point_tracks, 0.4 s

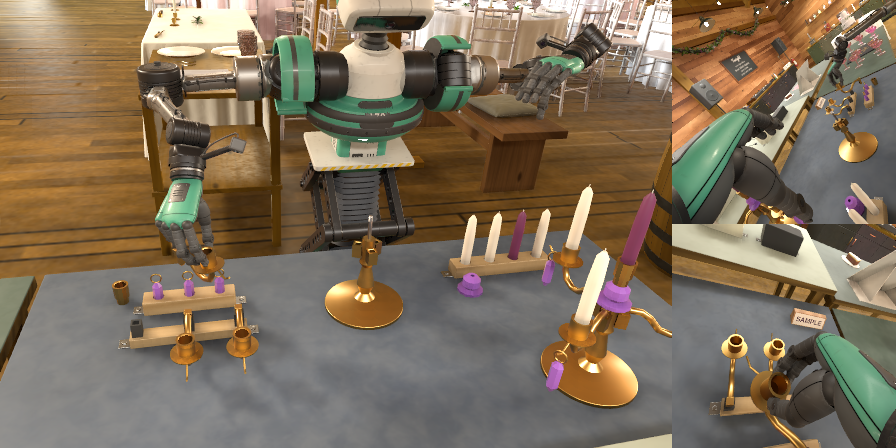R -240 56 975, 20 87 45, -23 48 -84, 22, tips 15 23 125, 24 62 126, 5 58 125, -10 43 56, -22 42 51. L 418 -253 1152, -41 91 12, 61 17 77, 96, tips 15 12 123, 21 -106 124, 4 -106 125, -13 -107 122, -28 -104 102. Base. Camera 716, 4 -87 -49
0: (180.4, 194.2, 0.922)
1: (206.9, 247.9, 0.993)
2: (196.7, 260.1, 0.957)
3: (0.015, 0.023, 0.125)
4: (0.024, 0.062, 0.126)
5: (0.005, 0.058, 0.125)
6: (-0.010, 0.043, 0.056)
7: (-0.022, 0.042, 0.051)
10: (556.7, 51.3, 1.137)
11: (539.8, 113.4, 1.196)
12: (521.7, 94.8, 1.107)
13: (0.015, 0.012, 0.123)
14: (0.021, -0.106, 0.124)
15: (0.004, -0.106, 0.125)
16: (-0.013, -0.107, 0.122)
17: (-0.028, -0.104, 0.102)
base: (0.000, 0.000, 0.000)

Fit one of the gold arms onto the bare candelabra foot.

0: (241.4, 170.9, 0.964)
1: (260.0, 222.0, 1.040)
2: (261.1, 229.2, 1.018)
3: (0.018, 0.045, 0.119)
4: (0.022, 0.049, 0.122)
5: (0.005, 0.049, 0.121)
7: (-0.021, 0.042, 0.050)
10: (556.8, 51.3, 1.138)
11: (539.9, 113.4, 1.197)
12: (521.8, 94.8, 1.107)
